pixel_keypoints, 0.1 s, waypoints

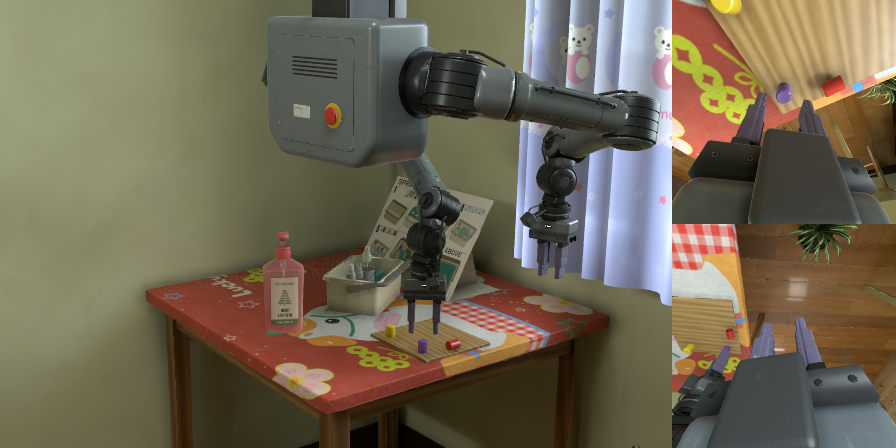R 479 105 2074, 0 97 24, 76 16 -64, 29. L 200 236 2138, -1 97 24, 100 3 -8, 44. Base. Camera 815, 0 -97 -24

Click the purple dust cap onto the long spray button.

R715491500703565501723572501 L587585501600661501572659501 B500500500
